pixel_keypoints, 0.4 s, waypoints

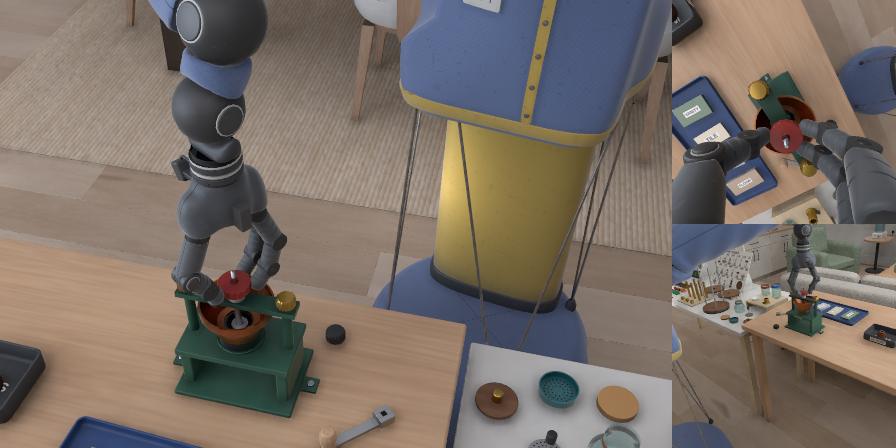R -131 73 1018, 1 74 67, 75 -45 48, 34, tips 0 -28 176, 15 28 177, -15 28 177. Camera 925, 0 -74 -67

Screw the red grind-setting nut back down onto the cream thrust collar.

R387477502381582516410583489t500513496i500490498m500491497
